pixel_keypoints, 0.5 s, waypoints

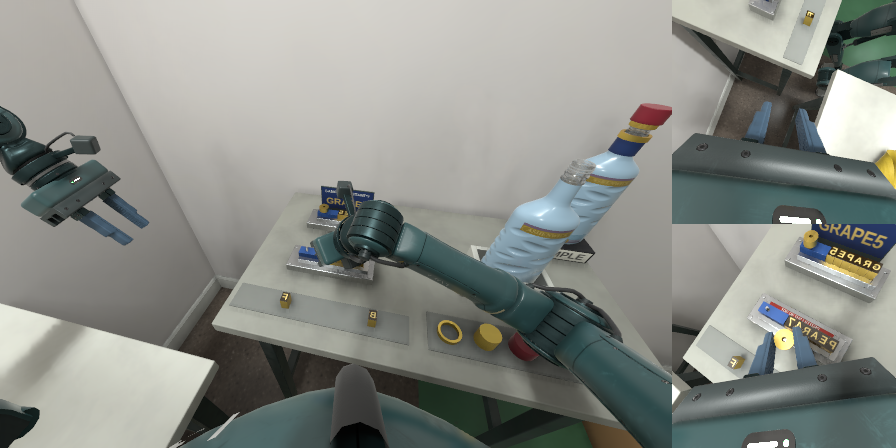R -11 52 514, -30 22 93, 87 -32 36, 25. L -379 11 453, 50 67 55, -6 66 -75, 36. Base. Camera 1239, 0 -76 -65

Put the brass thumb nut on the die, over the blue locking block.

R478505602461523590476516578 L225433500286523500306493500 B500500500
